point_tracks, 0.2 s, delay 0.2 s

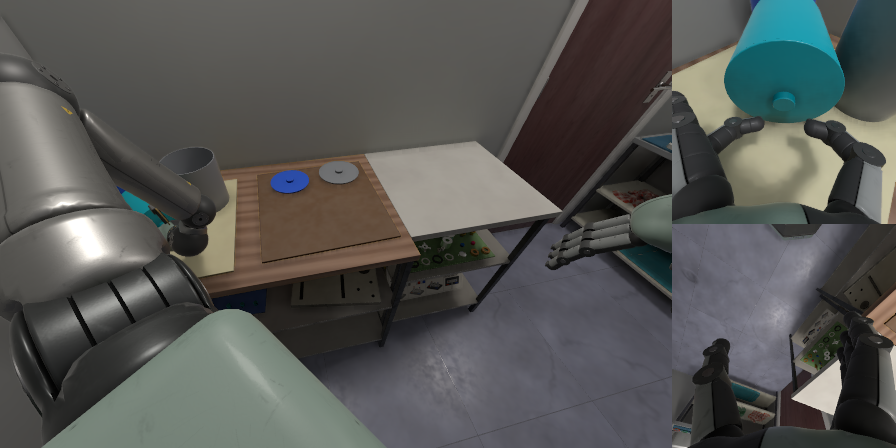R 415 80 381, 0 71 71, -76 -46 45, 126, tips 0 -75 145, 23 74 147, 0 74 147, -23 74 147. L -492 19 758, -68 -7 73, 64 -54 54, 42, tips 0 31 129, 23 -102 129, 0 -29 131, -23 -103 129. Base. Head 40 45. Camera 630, 0 -70 -71
0: (696.0, 219.4, 0.296)
1: (683.6, 307.3, 0.347)
2: (558.1, 252.3, 0.414)
3: (0.000, -0.075, 0.145)
4: (0.023, 0.074, 0.147)
5: (0.000, 0.074, 0.147)
6: (-0.023, 0.074, 0.147)
10: (177.1, 233.8, 0.670)
11: (177.9, 223.9, 0.775)
12: (157.1, 235.6, 0.741)
13: (0.000, 0.031, 0.129)
14: (0.023, -0.102, 0.129)
15: (0.000, -0.029, 0.131)
16: (-0.023, -0.103, 0.129)
base: (0.000, 0.000, 0.000)
head: (0.699, 0.787)

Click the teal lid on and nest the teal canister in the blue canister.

0: (696.0, 219.4, 0.296)
1: (683.6, 307.3, 0.348)
2: (558.1, 252.3, 0.414)
10: (172.3, 230.9, 0.682)
11: (173.7, 221.6, 0.786)
12: (152.9, 233.0, 0.753)
13: (0.000, 0.031, 0.130)
14: (0.023, -0.103, 0.129)
15: (0.000, -0.028, 0.131)
head: (0.697, 0.787)
